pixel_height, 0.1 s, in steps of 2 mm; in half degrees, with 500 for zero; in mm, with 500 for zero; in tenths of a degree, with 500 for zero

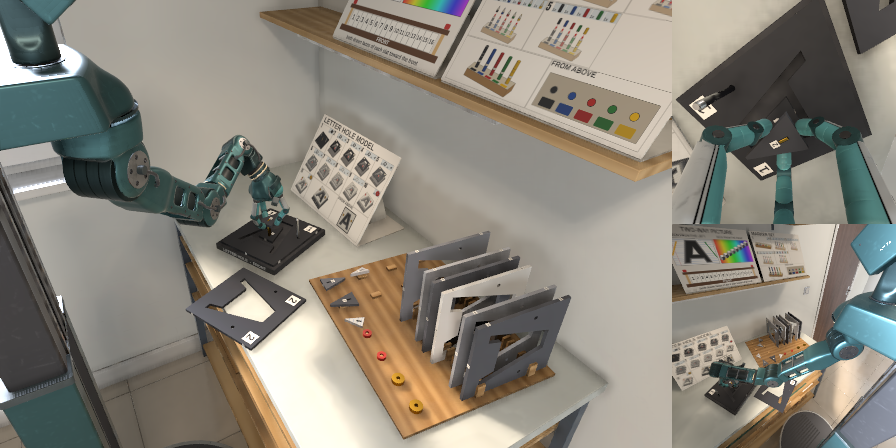R -198 788 1211, 0 100 3, -99 0 10, 33, tips 0 -25 152, 21 12 152, -23 13 152. Base. Camera 1713, 0 55 83, 100 -1 0

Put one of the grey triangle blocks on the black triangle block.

R268223457500500500485t500514494i483490492m517486491 B500500500
